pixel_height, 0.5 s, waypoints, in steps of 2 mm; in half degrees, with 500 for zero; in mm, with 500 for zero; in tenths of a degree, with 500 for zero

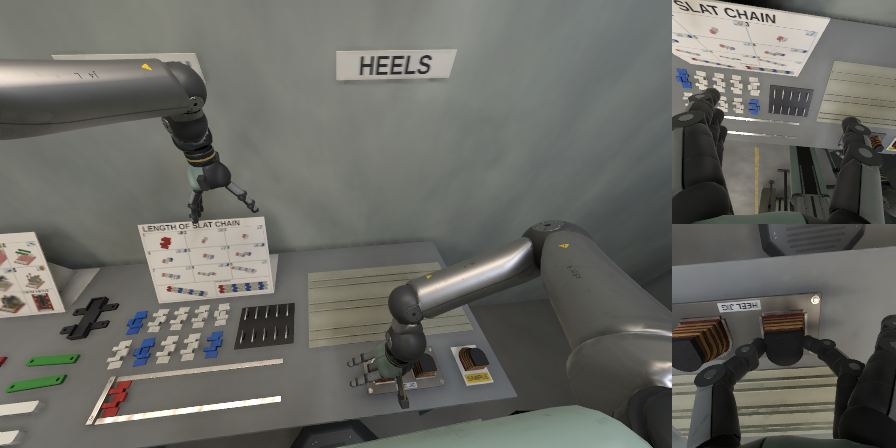R 142 722 166, -1 100 0, -99 -1 -10, 37, tips 0 -28 145, 23 98 133, 0 26 146, -23 99 132. L -301 396 465, 0 100 0, 99 0 14, 126, tips 0 76 145, 23 -74 147, 0 -74 147, -23 -74 147. Base. Camera 1594, 0 69 72, 100 0 0

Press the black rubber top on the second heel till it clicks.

R386368438500500500485t500517495i500491507m500476491r500490508 L225209598 B500500500
